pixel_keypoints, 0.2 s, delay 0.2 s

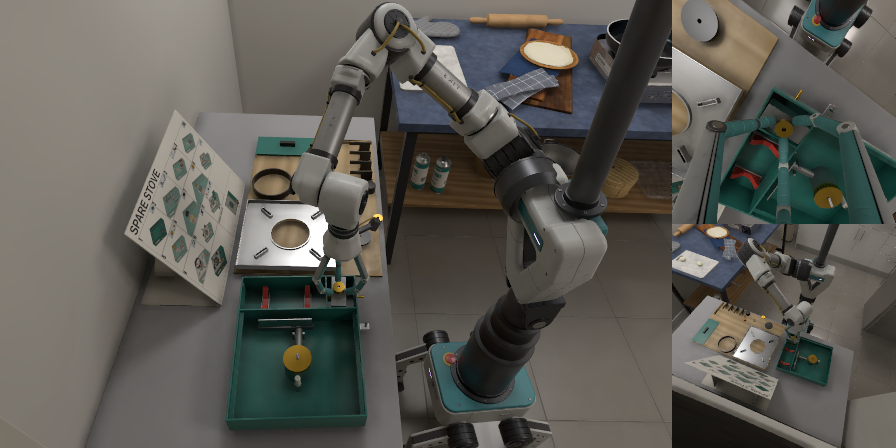R 7 144 1047, -4 67 75, 6 75 -66, 31, tips 0 -22 199, 19 11 199, -19 10 200. Base. Camera 963, 4 -66 -75

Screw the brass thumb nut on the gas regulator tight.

R504544500498578501506607499t500499500i502501500m499502500 B500500500
